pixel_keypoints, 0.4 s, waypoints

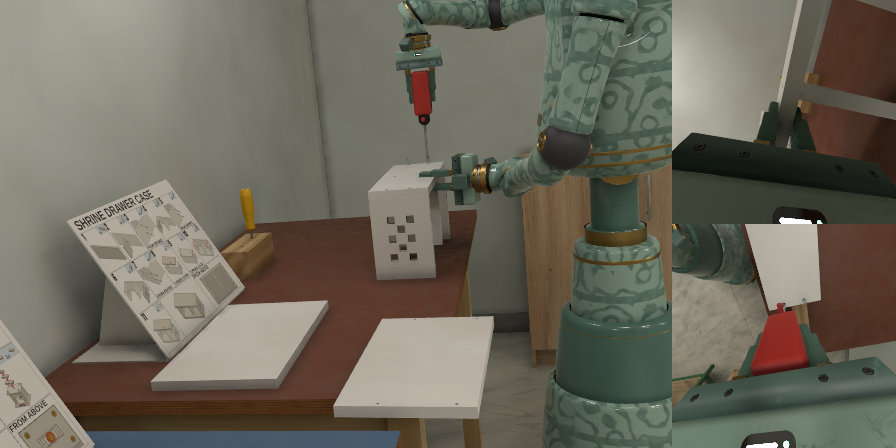R 216 -316 2005, 11 97 20, -97 6 22, 42. L 206 -100 1841, -89 0 45, 11 97 20, 17. Base. Camera 1297, -11 -97 -21

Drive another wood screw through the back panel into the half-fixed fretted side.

R580247503595318504574321503 L639436501590447500588435502 B500500500
